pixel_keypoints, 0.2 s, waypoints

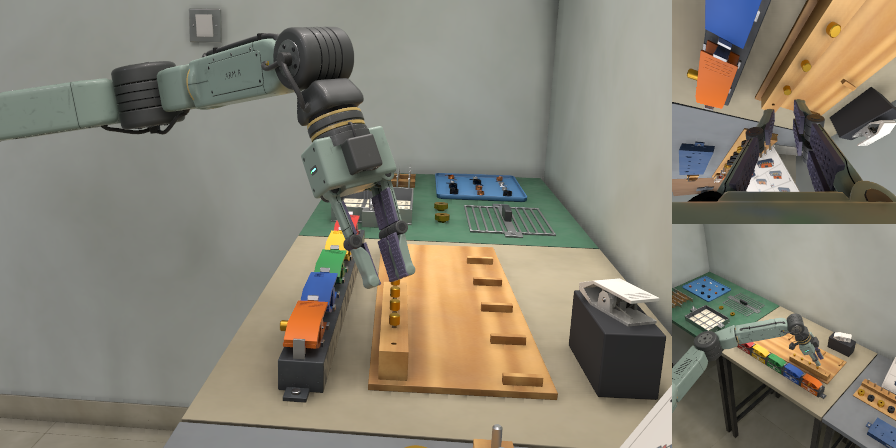R 51 46 792, 31 94 -12, 89 -24 40, 24. Base. Camera 350, 1 -97 -25

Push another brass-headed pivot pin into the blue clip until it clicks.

R536425496544592501574580512 B501500500
